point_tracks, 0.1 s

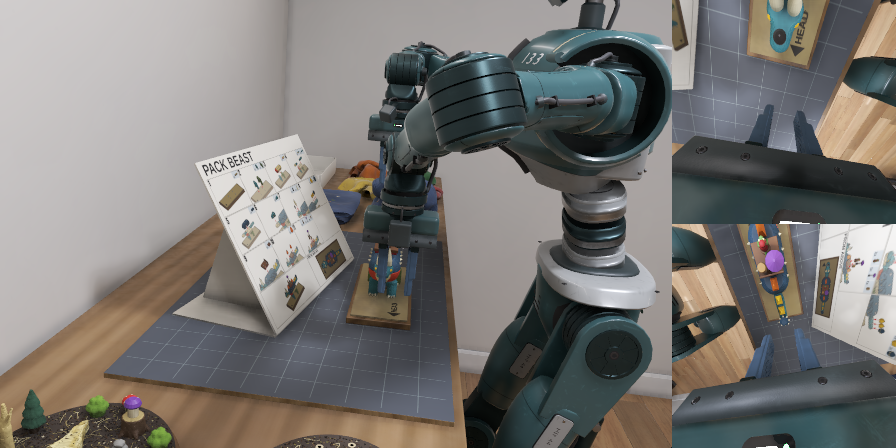R 113 -91 1227, -7 96 27, -99 -11 11, 30. L 92 96 967, -7 96 28, 99 10 -12, 30. Base. Camera 461, 7 -96 -28
0: (398.1, 116.2, 1.195)
1: (404.7, 178.2, 1.224)
2: (379.5, 175.8, 1.229)
10: (401.4, 210.6, 0.933)
11: (409.8, 286.2, 0.964)
12: (378.2, 282.6, 0.970)
base: (0.000, 0.000, 0.000)

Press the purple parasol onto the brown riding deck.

0: (400.1, 112.9, 1.220)
1: (406.8, 173.6, 1.250)
2: (381.9, 171.3, 1.255)
10: (401.4, 210.9, 0.933)
11: (409.8, 286.4, 0.964)
12: (378.2, 282.8, 0.970)
